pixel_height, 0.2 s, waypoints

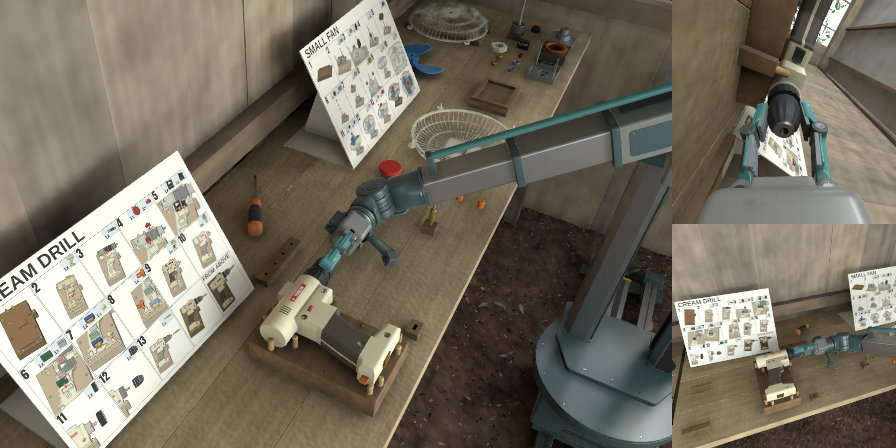R 18 848 809, -47 1 -88, 35 -91 -19, 39. Base. Camera 920, 3 67 74, 100 -5 0

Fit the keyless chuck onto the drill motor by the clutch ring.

R322268073469500443490 B500500500
